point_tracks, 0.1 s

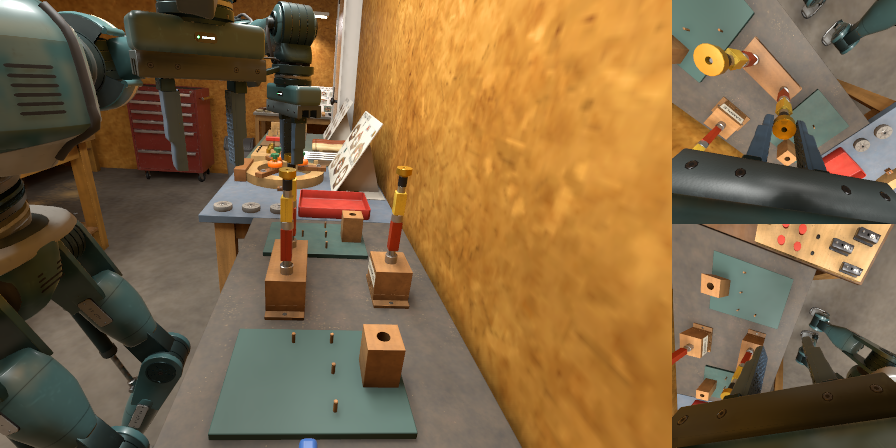R -131 -71 353, -6 91 41, -83 18 -53, 46. L -81 -127 628, -6 91 40, -59 -36 72, 27. Base. Camera 1203, 7 -91 -40
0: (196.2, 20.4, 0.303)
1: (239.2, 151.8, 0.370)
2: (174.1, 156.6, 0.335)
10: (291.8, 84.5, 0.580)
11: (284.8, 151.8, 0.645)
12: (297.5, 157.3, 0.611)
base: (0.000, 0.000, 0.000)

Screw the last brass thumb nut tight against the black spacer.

0: (195.9, 20.6, 0.303)
1: (238.9, 152.0, 0.370)
2: (173.9, 156.8, 0.335)
10: (291.7, 85.0, 0.580)
11: (290.6, 152.5, 0.647)
12: (291.3, 157.5, 0.610)
